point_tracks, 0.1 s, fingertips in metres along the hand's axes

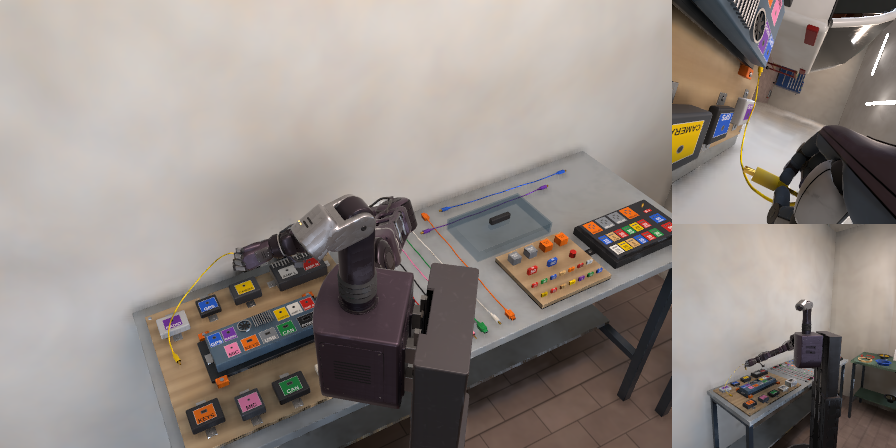R -270 98 1692, -75 2 66, -57 48 -67, 0, tips 14 31 90, 16 44 91, 5 38 53, -8 35 47, -18 36 43. Base. Camera 1311, -6 -75 -65
0: (265.6, 260.1, 1.613)
1: (238.0, 257.2, 1.698)
2: (233.1, 261.0, 1.685)
3 thumb: (0.014, 0.031, 0.090)
4 index: (0.016, 0.044, 0.091)
5 middle: (0.005, 0.038, 0.053)
6 ring: (-0.008, 0.035, 0.047)
7 little: (-0.018, 0.036, 0.043)
base: (0.000, 0.000, 0.000)

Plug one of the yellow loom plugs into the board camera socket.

0: (266.9, 266.4, 1.627)
1: (239.6, 263.1, 1.713)
2: (234.6, 266.9, 1.700)
3 thumb: (0.016, 0.042, 0.084)
4 index: (0.018, 0.035, 0.085)
